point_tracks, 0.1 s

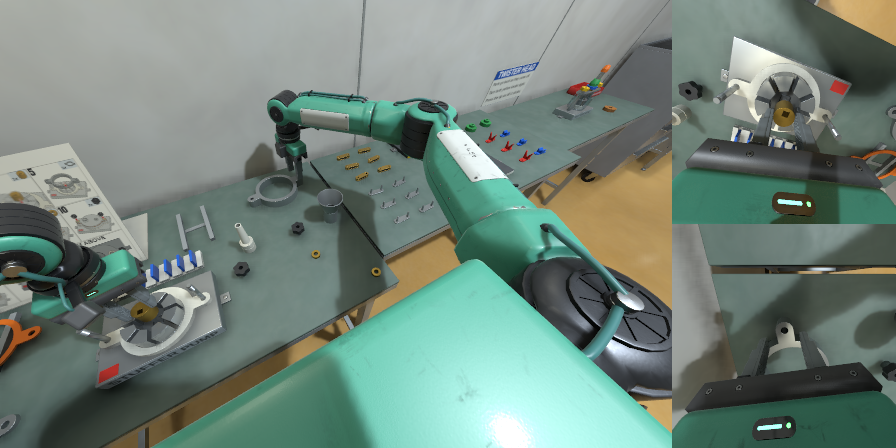R -140 -179 762, -1 63 77, 62 61 -49, 46. L -369 154 415, -1 64 77, -79 47 -40, 31. Base. Camera 524, 0 -64 -77
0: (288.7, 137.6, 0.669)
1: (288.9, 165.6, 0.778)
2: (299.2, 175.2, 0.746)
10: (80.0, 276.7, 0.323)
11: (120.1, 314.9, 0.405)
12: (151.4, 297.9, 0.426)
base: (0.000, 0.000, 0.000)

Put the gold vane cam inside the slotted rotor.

10: (83.6, 278.4, 0.328)
11: (132.3, 310.5, 0.416)
12: (144.4, 303.9, 0.424)
